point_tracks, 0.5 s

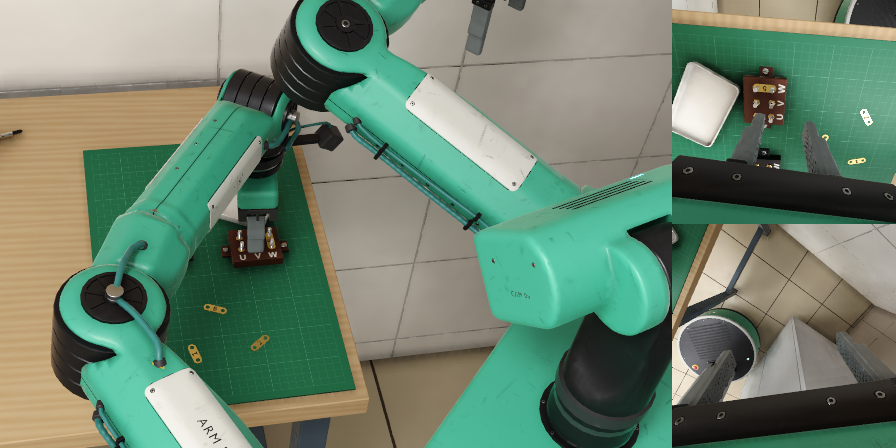R 207 -261 1440, -10 67 73, 54 -58 61, 110. L -104 6 1427, -7 67 74, 10 74 -67, 41. Camera 1969, 10 -67 -73
0: (516.7, -59.9, 1.352)
1: (472.4, 44.6, 1.400)
2: (518.3, -2.9, 1.480)
10: (254.9, 160.0, 1.339)
11: (254.9, 245.4, 1.407)
12: (252.4, 209.8, 1.448)

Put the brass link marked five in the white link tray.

0: (516.4, -59.8, 1.351)
1: (472.1, 44.7, 1.400)
2: (518.1, -2.9, 1.479)
10: (269.2, 152.2, 1.364)
11: (271.2, 235.6, 1.434)
12: (263.3, 200.9, 1.473)
